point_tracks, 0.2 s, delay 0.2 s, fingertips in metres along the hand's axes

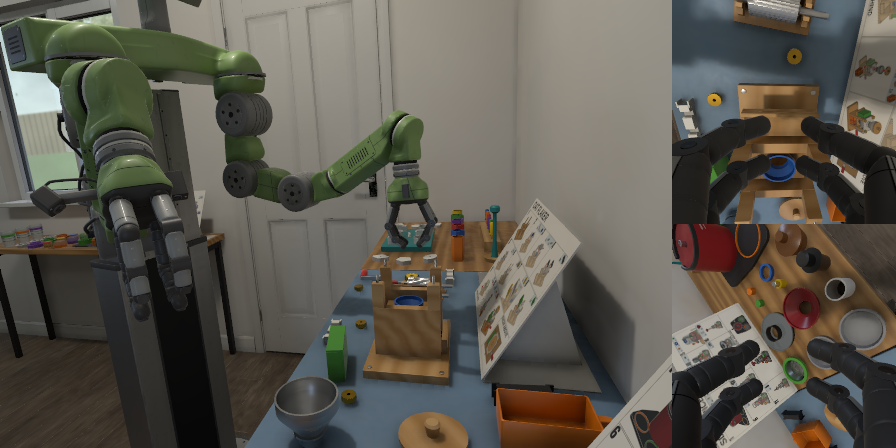R -172 69 410, 37 87 -32, -37 45 81, 38, tips 18 -27 147, 18 27 146, -18 27 146, -18 -27 146. L 176 41 959, 10 99 10, 96 -7 -28, 24, tips 19 21 145, 18 -19 144, -18 -19 144, -18 18 144. Base. Camera 466, -8 -97 -21
0: (133.0, 189.5, 0.448)
1: (160.9, 282.6, 0.387)
2: (158.9, 301.5, 0.434)
3 thumb: (0.018, -0.027, 0.147)
4 index: (0.018, 0.027, 0.146)
5 middle: (-0.018, 0.027, 0.146)
6 ring: (-0.018, -0.027, 0.146)
10: (406.7, 188.7, 0.947)
11: (420.9, 240.1, 0.953)
12: (401.8, 241.3, 0.965)
13 thumb: (0.019, 0.021, 0.145)
14 index: (0.018, -0.019, 0.144)
15 middle: (-0.018, -0.019, 0.144)
16 ring: (-0.018, 0.018, 0.144)
base: (0.000, 0.000, 0.000)

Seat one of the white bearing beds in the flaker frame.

0: (133.2, 189.4, 0.448)
1: (160.9, 282.5, 0.387)
2: (158.9, 301.4, 0.434)
10: (411.6, 189.2, 1.040)
11: (430.0, 233.6, 1.058)
12: (407.2, 236.0, 1.075)
13 thumb: (0.019, 0.027, 0.146)
14 index: (0.018, -0.027, 0.146)
15 middle: (-0.018, -0.027, 0.147)
16 ring: (-0.018, 0.027, 0.146)
